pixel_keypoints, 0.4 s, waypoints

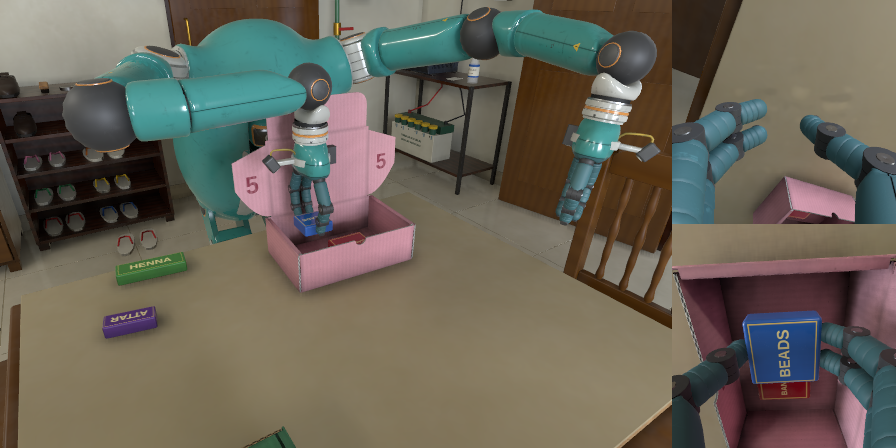R -43 -9 814, 0 89 45, -47 -40 79, 50, tips 0 -34 145, 12 33 147, -12 33 146. L 374 -19 718, -16 92 36, -53 23 -82, 25, tips 0 21 145, 12 -21 147, -12 -21 147. Base. Camera 475, 0 -89 -46

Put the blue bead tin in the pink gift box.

R474440532483538538471519522t500514497i500489498m500489498 L757371500728485497731475503t500500500i500500500m500500500
